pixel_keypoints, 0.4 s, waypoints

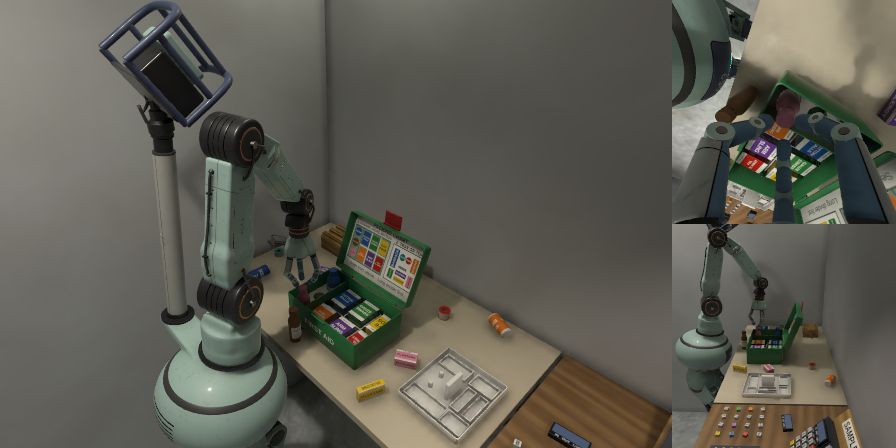R -101 168 1307, 3 92 39, 74 -28 61, 29, tips 0 -22 147, 19 12 147, -20 11 146. Base. Camera 962, -1 -86 -51

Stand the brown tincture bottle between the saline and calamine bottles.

R462506479459565482470558478t500501500i500499500m500501500
